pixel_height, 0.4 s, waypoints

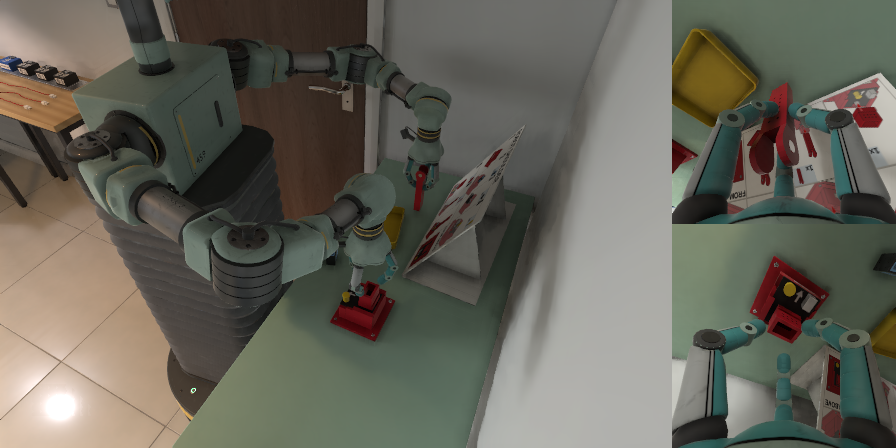R 45 727 589, 0 100 0, 46 0 89, 47, tips 0 -32 147, 27 16 146, -27 16 146. L 221 751 954, 0 100 0, 46 0 89, 16, tips 0 15 146, 14 -8 147, -15 -8 147. Base. Camera 860, -2 69 73, 100 3 0

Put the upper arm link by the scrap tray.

R365279132500500500501i500500500m500500500 L421183099500500500485t500494497i487505494m514505493 B500500500
